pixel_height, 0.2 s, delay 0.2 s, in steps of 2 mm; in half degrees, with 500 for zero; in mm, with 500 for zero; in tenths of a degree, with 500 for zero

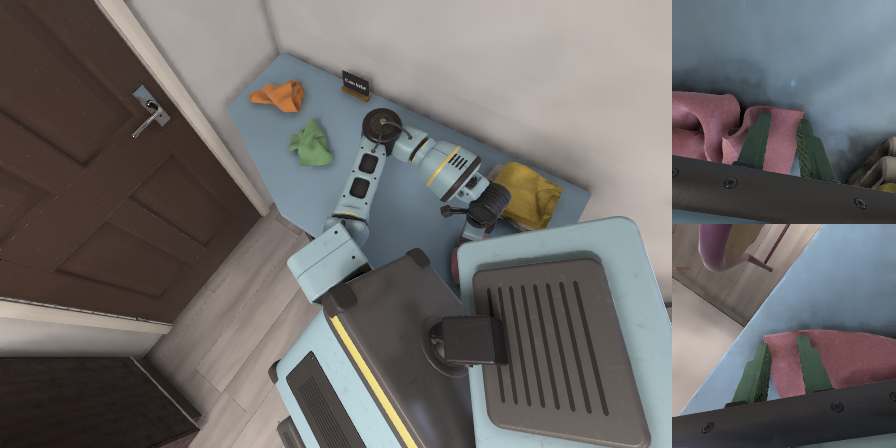R 439 910 190, 0 100 0, -96 0 -28, 28. L 291 909 332, 1 100 0, 42 -1 91, 28. Base. Camera 1746, -10 92 38, 99 10 0

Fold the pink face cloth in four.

R530280416500500500500 L465233417 B500500500
